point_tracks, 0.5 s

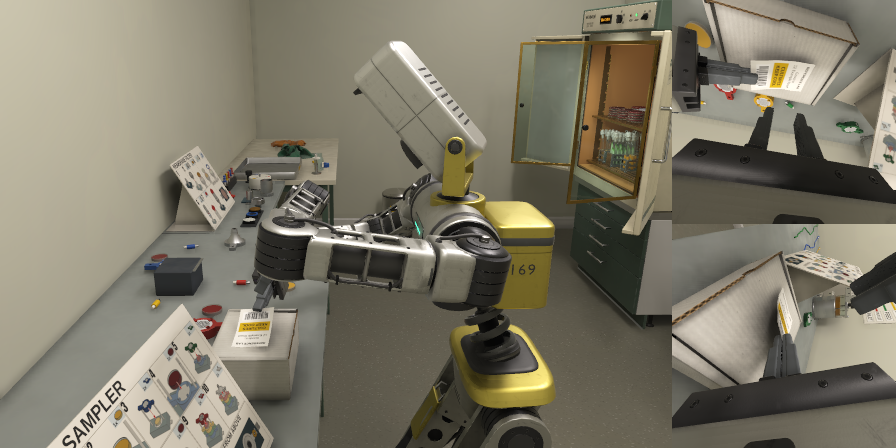R -172 187 1270, -25 67 -70, -12 -74 -66, 0. L -153 124 1178, -49 83 26, -1 30 -96, 30. Base. Camera 687, -1 -95 -30
0: (275.3, 268.0, 1.354)
1: (259.0, 309.7, 1.276)
2: (257.1, 303.9, 1.263)
10: (288.7, 235.0, 1.146)
11: (259.7, 287.6, 1.154)
12: (262.9, 278.1, 1.202)
base: (0.000, 0.000, 0.000)

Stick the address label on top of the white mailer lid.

0: (275.6, 273.5, 1.363)
1: (259.4, 315.3, 1.285)
2: (257.5, 309.6, 1.272)
10: (284.5, 260.1, 1.163)
11: (255.9, 311.9, 1.170)
12: (259.3, 301.5, 1.218)
